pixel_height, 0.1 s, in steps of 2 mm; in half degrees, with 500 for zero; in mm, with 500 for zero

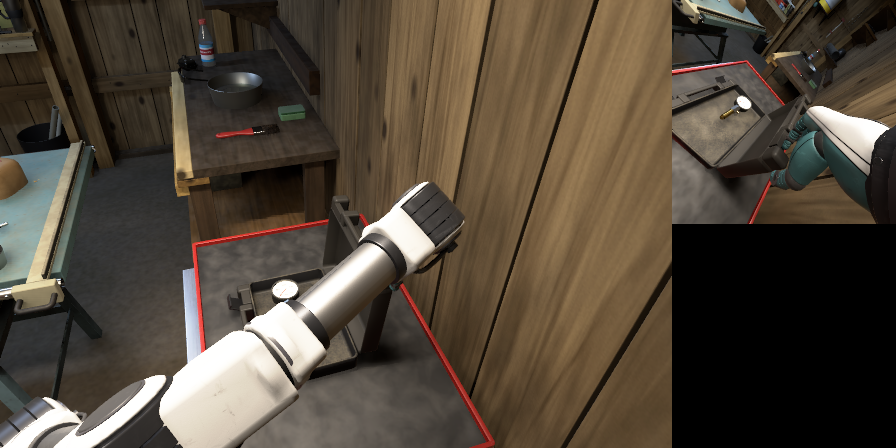R 87 542 568, 18 98 10, -41 -2 91, 23, tips 15 21 124, 15 74 125, 6 44 74, -10 40 66. Camera 1731, 0 61 79, 100 0 0

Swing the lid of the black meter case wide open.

R388273594501484503501t500498500i500500500m500500500r500500499
